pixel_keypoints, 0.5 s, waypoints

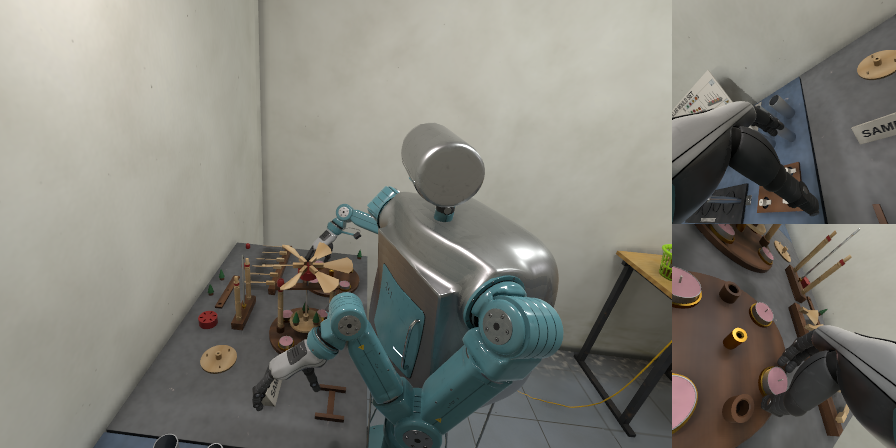R -66 152 1372, -16 83 53, -79 22 -57, 47, tips 15 15 125, 21 77 125, 4 78 126. L -97 345 709, -7 89 44, 95 -8 31, 96, tips 15 12 123, 21 -106 124, 4 -106 125. Base. Camera 784, 7 -89 -44

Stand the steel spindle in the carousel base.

R480505488484544472473548484t501512498i500490500m500491499 B500500500
